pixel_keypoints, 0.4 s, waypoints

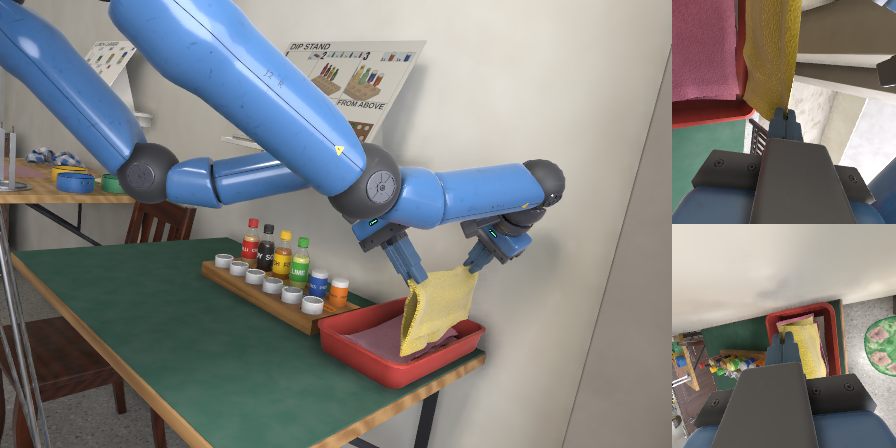R 265 76 914, -24 63 74, 53 72 -44, 5. L 127 84 760, 49 86 -12, 65 -45 -61, 5. Base. Camera 384, 15 -97 -19

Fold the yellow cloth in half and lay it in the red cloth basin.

R668499500633552499639563502 L540481501582574503573581499 B499500500
